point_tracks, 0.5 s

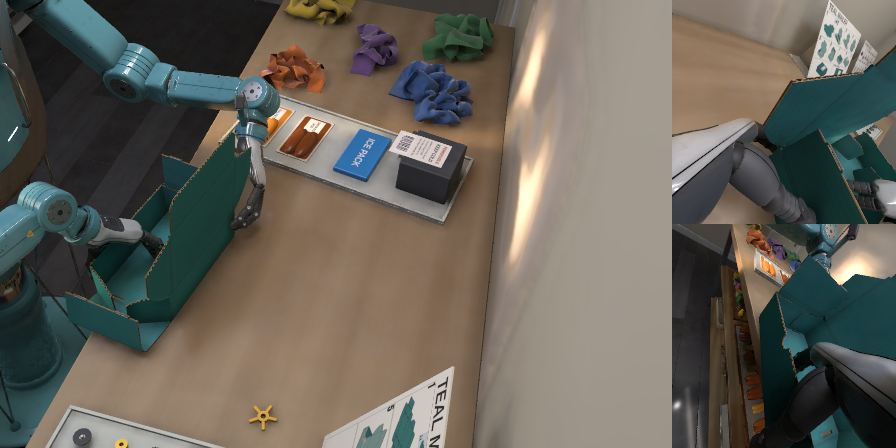R -383 73 1287, -11 71 70, 87 -27 41, 96, tips 16 -8 123, 21 106 124, 5 106 126. L -220 -41 1334, -73 66 -17, -66 -75 -2, 90, tips 14 5 125, 21 -98 125, 4 -101 125. Base. Camera 1883, 7 -69 -72
0: (116.4, 216.0, 1.203)
1: (90.9, 272.9, 1.263)
2: (154.7, 254.2, 1.311)
3: (0.016, -0.008, 0.123)
4: (0.021, 0.106, 0.124)
5: (0.005, 0.106, 0.126)
10: (265.5, 160.1, 1.355)
11: (197.9, 179.3, 1.333)
12: (237.0, 223.0, 1.335)
13: (0.014, 0.005, 0.125)
14: (0.021, -0.098, 0.125)
15: (0.004, -0.101, 0.125)
base: (0.000, 0.000, 0.000)

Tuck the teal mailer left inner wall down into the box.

0: (118.0, 219.4, 1.208)
1: (90.0, 275.5, 1.265)
2: (153.4, 258.7, 1.315)
3: (0.015, -0.007, 0.123)
5: (0.004, 0.100, 0.127)
10: (247.1, 155.6, 1.363)
11: (188.5, 190.6, 1.320)
12: (236.9, 222.5, 1.338)
13: (0.015, 0.005, 0.125)
14: (0.021, -0.097, 0.125)
15: (0.004, -0.098, 0.125)
